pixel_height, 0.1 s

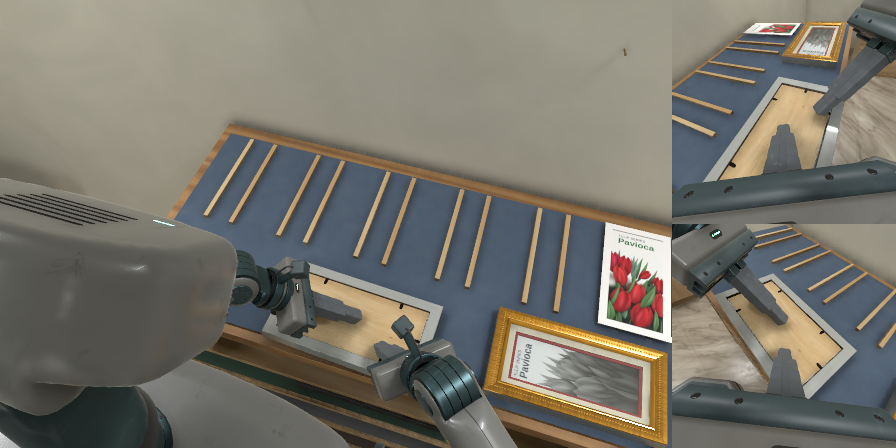R 73 957 481, -27 75 60, 92 0 40, 0. L 22 961 552, 73 67 12, 15 0 -99, 0. Base. Camera 1004, -1 78 63, 100 1 0

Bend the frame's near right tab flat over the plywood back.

R382353034498500499500 L351317035499500502501 B500500500
